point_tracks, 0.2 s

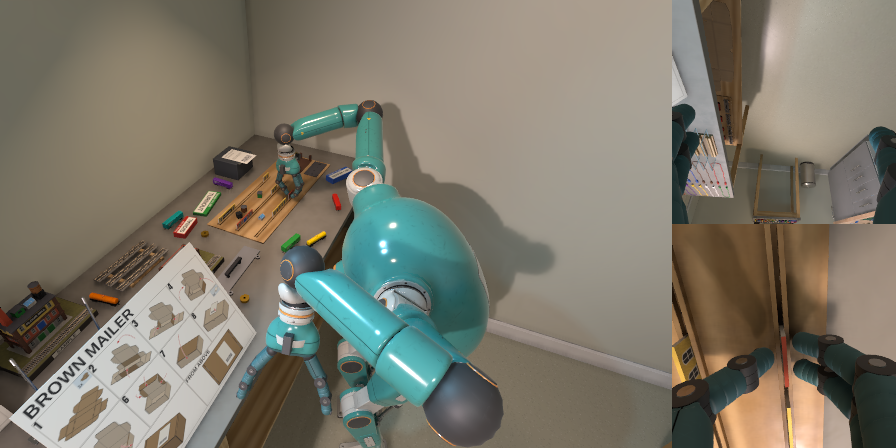R -171 -120 1462, 2 80 60, 92 22 -32, 14, tips 0 -16 145, 12 14 147, -12 14 146. L -88 299 671, -15 97 18, 98 17 -13, 126, tips 0 75 145, 12 -74 147, -12 -74 147. Base. Camera 866, 6 -78 -63
0: (286.6, 163.1, 1.390)
1: (285.7, 190.5, 1.468)
2: (293.6, 192.2, 1.457)
3: (0.000, -0.016, 0.145)
4: (0.012, 0.014, 0.147)
5: (-0.012, 0.014, 0.146)
10: (292.7, 331.5, 0.649)
11: (325.1, 404.9, 0.662)
12: (244.1, 385.9, 0.680)
13: (0.000, 0.075, 0.145)
14: (0.012, -0.074, 0.147)
15: (-0.012, -0.074, 0.147)
base: (0.000, 0.000, 0.000)

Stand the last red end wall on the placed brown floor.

0: (286.6, 163.3, 1.390)
1: (285.7, 190.6, 1.468)
2: (293.5, 192.4, 1.458)
4: (0.012, 0.014, 0.146)
10: (292.8, 331.5, 0.649)
11: (325.1, 405.0, 0.662)
12: (244.2, 385.9, 0.680)
